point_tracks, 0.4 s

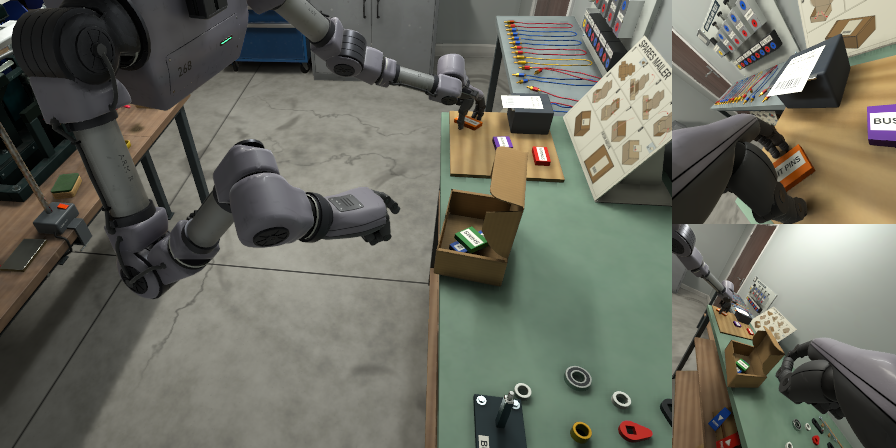R 52 22 752, 34 56 76, 77 -63 12, 0, tips 33 78 94, 26 110 121, 5 40 64, -11 38 59, -27 37 54. L 415 -323 1501, 5 74 67, -74 48 -47, 64, tips 16 -7 124, 24 -88 126, 5 -86 125, -11 -40 66, -27 -38 59. Base. Camera 1660, -5 -74 -67
0: (343.1, 190.0, 0.662)
1: (363.4, 241.0, 0.751)
2: (373.1, 232.9, 0.754)
3: (0.033, 0.078, 0.094)
4: (0.026, 0.110, 0.121)
5: (0.005, 0.040, 0.064)
6: (-0.011, 0.038, 0.059)
7: (-0.027, 0.037, 0.054)
10: (473.4, 83.6, 1.420)
11: (459.6, 124.7, 1.481)
12: (476.1, 114.5, 1.521)
13: (0.016, -0.007, 0.124)
14: (0.024, -0.088, 0.126)
15: (0.005, -0.086, 0.125)
16: (-0.011, -0.040, 0.066)
17: (-0.027, -0.038, 0.059)
base: (0.000, 0.000, 0.000)

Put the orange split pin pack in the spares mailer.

0: (343.1, 189.9, 0.662)
1: (363.4, 240.9, 0.751)
2: (373.1, 232.8, 0.754)
6: (-0.011, 0.038, 0.058)
10: (473.5, 83.5, 1.420)
11: (461.0, 123.8, 1.484)
12: (474.9, 115.2, 1.517)
13: (0.015, -0.014, 0.124)
14: (0.024, -0.081, 0.126)
15: (0.005, -0.078, 0.125)
